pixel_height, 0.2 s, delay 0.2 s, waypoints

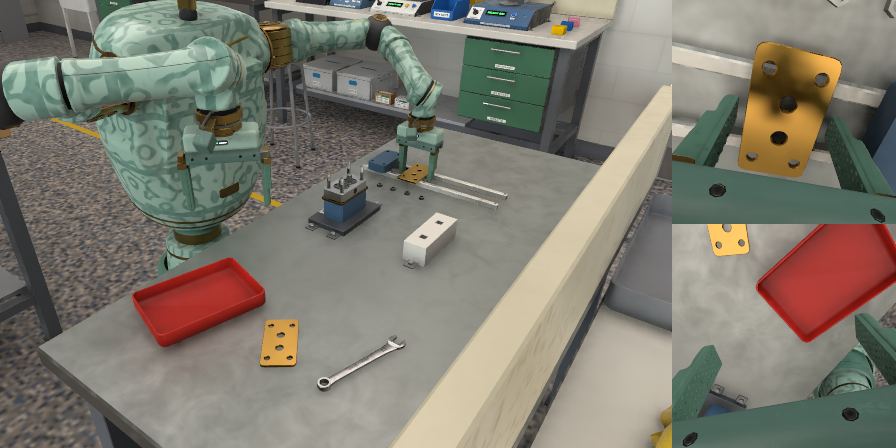R -173 415 772, 0 100 -1, -99 0 -16, 110. L 210 607 1280, -1 100 0, -80 -1 60, 72. Base. Camera 629, 0 51 86, 100 0 0

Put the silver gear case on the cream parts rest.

R229198214501500500500 L416160052500500499500 B500500500
